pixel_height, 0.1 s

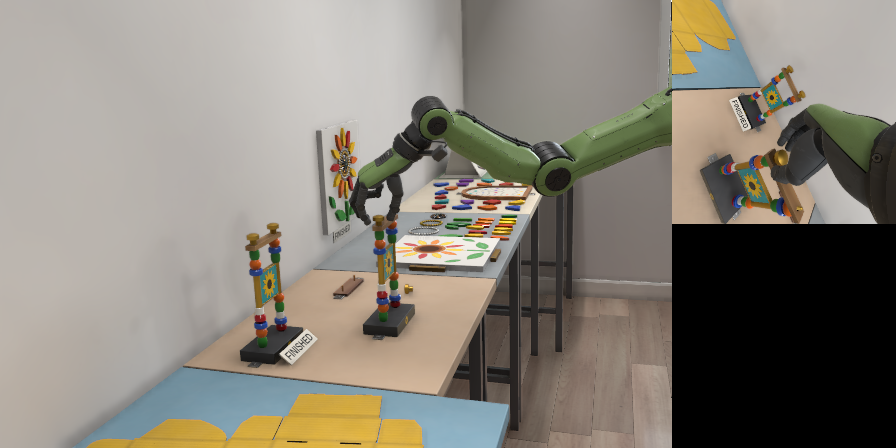R 66 307 1390, -3 95 30, -100 0 -10, 32, tips 15 23 125, 24 70 125, 6 70 126, -10 40 66. Base. Camera 554, -1 22 97, 100 6 0

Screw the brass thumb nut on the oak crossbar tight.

R378215247500500500498t500503500i500498500m500497500r500500500 B500500500
